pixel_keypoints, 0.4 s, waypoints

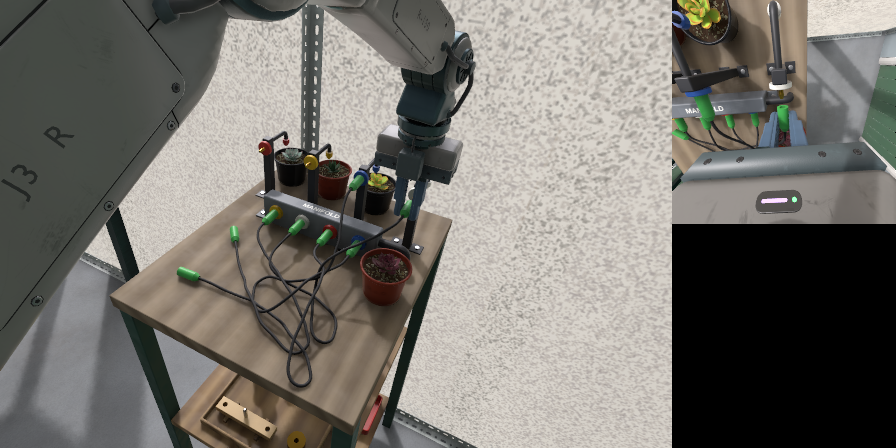R 110 -24 630, -5 79 61, 89 31 -33, 14. Camera 477, 6 -79 -61

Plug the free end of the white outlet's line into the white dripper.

R584367509564470505577476512
